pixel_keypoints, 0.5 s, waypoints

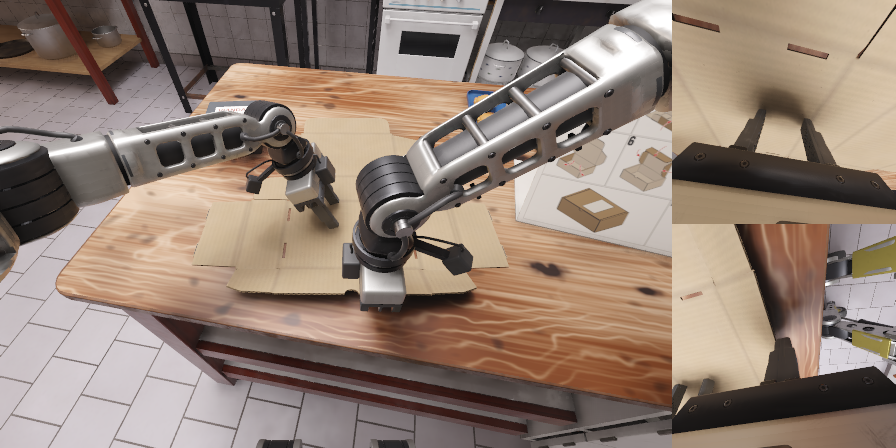R 52 106 458, 0 63 78, -2 78 -63, 0. L -8 -26 601, 43 57 71, 2 -78 62, 50. Base. Head 0 52. Camera 472, 0 -62 -78

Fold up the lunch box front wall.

R555483510535552509535569510 L464424518494466519492510513 B500500500 E500499
